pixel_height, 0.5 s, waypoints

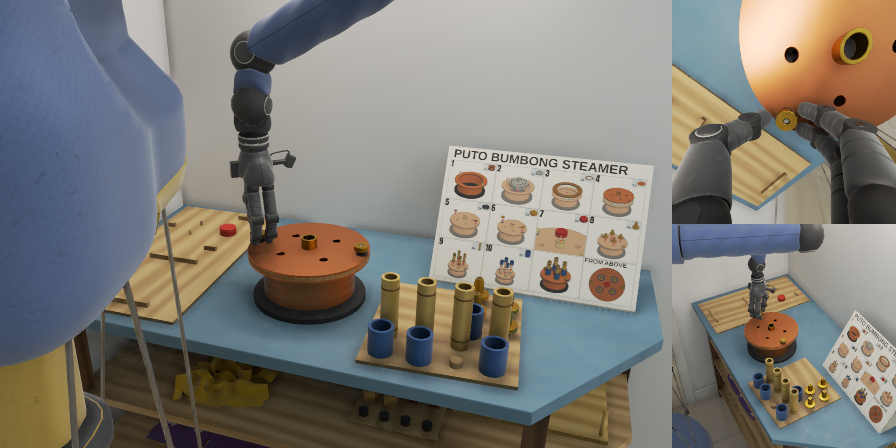R -160 562 1248, 1 100 0, 34 0 -94, 33, tips 0 -28 177, 15 27 178, -15 27 178. Base. Camera 696, 0 40 92, 100 0 0

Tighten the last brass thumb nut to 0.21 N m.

R257229135500502500488t500507500i500494500m500493500 B500500500
